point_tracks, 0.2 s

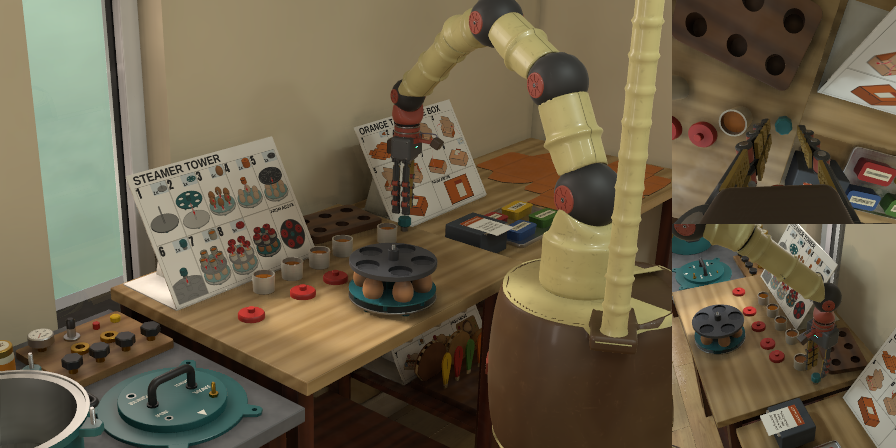R 174 -53 2514, 0 94 34, 42 -31 85, 42. Base. Camera 928, 0 -93 -36
0: (405.4, 156.1, 2.472)
1: (399.6, 205.6, 2.487)
2: (408.5, 198.3, 2.540)
base: (0.000, 0.000, 0.000)

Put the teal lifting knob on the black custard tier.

0: (405.3, 158.2, 2.471)
1: (399.7, 207.7, 2.488)
2: (408.2, 199.9, 2.541)
